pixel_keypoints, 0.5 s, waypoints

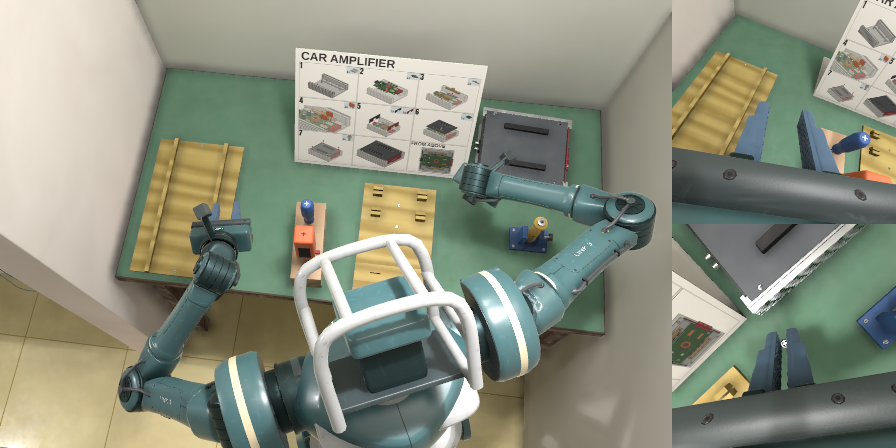R 343 -84 1567, 27 2 96, 79 57 -24, 7. L -220 -29 1347, -4 -55 83, 100 -6 0, 30. Base. Camera 1539, -2 -35 -93

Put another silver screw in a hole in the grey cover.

R699351531697364527704371528 L384528500 B500500500
